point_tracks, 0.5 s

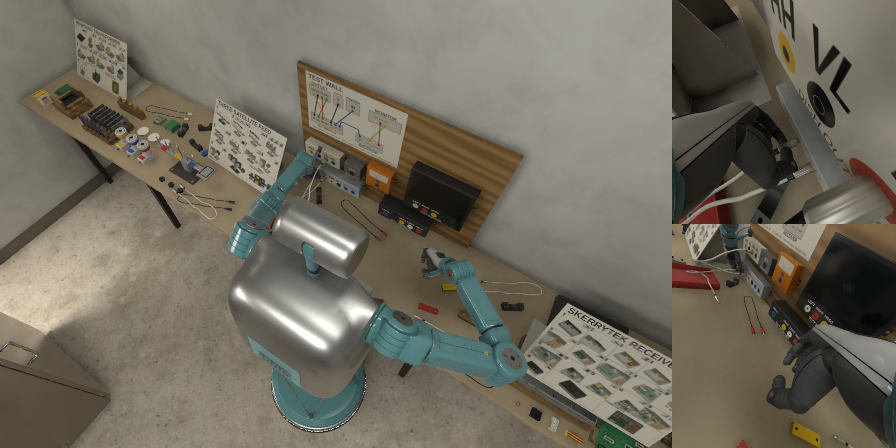R 311 155 1371, -27 51 82, 3 -84 54, 11, tips 18 29 107, 17 66 108, 7 43 74. L -91 -208 1756, 55 38 74, 76 14 -64, 0, tips 18 -36 106, 19 -56 107, 7 -45 63. Base. Camera 1418, 1 -54 -84
0: (438.2, 251.1, 1.273)
1: (422.3, 270.2, 1.363)
2: (421.5, 262.4, 1.379)
3: (0.018, 0.029, 0.107)
4: (0.017, 0.066, 0.108)
5: (0.007, 0.043, 0.074)
10: (298.8, 164.7, 1.668)
11: (316.7, 177.7, 1.750)
12: (313.5, 177.5, 1.763)
13: (0.018, -0.036, 0.106)
14: (0.019, -0.056, 0.107)
15: (0.007, -0.045, 0.063)
base: (0.000, 0.000, 0.000)

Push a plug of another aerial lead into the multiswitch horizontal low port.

0: (438.3, 251.1, 1.274)
1: (422.3, 270.2, 1.363)
2: (421.5, 262.4, 1.380)
3: (0.017, 0.029, 0.106)
4: (0.017, 0.065, 0.108)
5: (0.007, 0.044, 0.073)
10: (299.1, 164.1, 1.670)
11: (317.2, 177.1, 1.752)
12: (314.1, 176.8, 1.765)
13: (0.022, -0.054, 0.096)
14: (0.023, -0.039, 0.095)
